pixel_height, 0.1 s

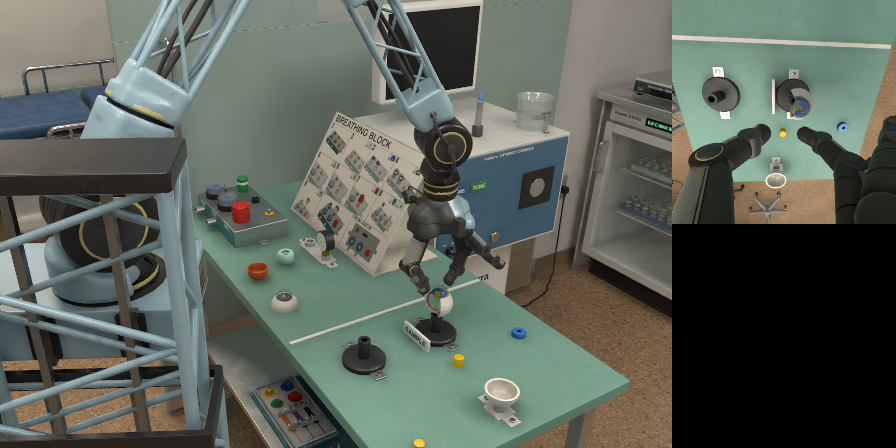R 190 638 1049, 4 100 3, 88 -5 48, 35, tips 0 -30 176, 30 124 157, 0 28 178, -30 122 159. Base. Camera 790, 0 45 89, 100 0 0

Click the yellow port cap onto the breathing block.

R452308110500497499499t500500501i500499500m500500500r500504497 B500500500
